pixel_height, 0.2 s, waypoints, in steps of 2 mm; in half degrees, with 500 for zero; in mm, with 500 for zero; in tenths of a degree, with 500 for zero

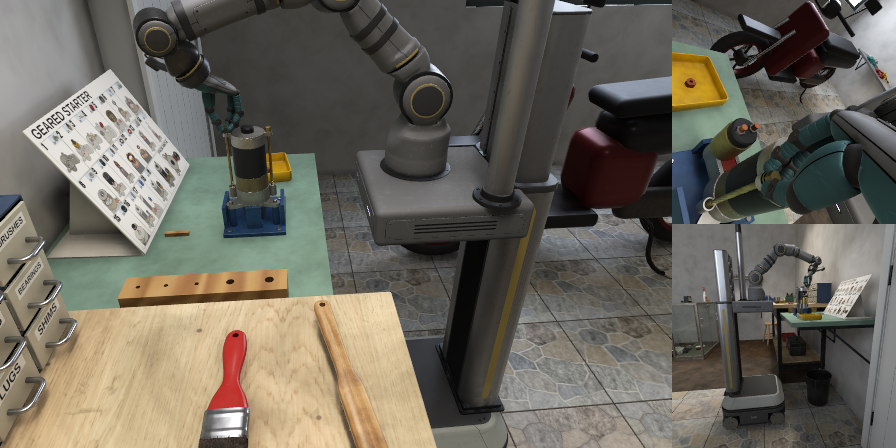R -219 334 900, 0 100 -1, 79 0 61, 3, tips 12 30 104, 21 47 105, 5 45 104. Base. Camera 1379, 0 53 85, 100 0 0

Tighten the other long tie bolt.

R224126522500474500508t500496500i500506500m500508501 B500500500
